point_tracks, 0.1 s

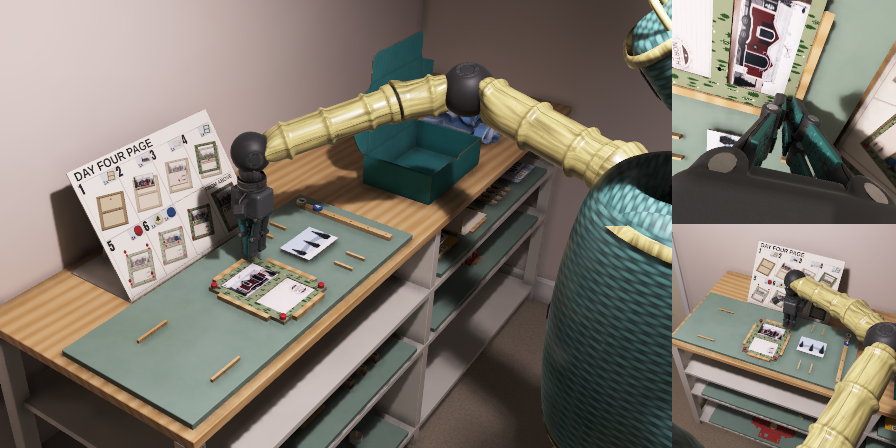R -185 47 1815, -3 86 51, -83 -31 47, 8. Camera 1044, 3 -86 -52
0: (251.4, 197.3, 1.754)
1: (257.4, 246.0, 1.809)
2: (247.8, 242.1, 1.822)

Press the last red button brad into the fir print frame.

0: (251.7, 199.9, 1.757)
1: (256.3, 247.9, 1.814)
2: (249.4, 245.0, 1.823)
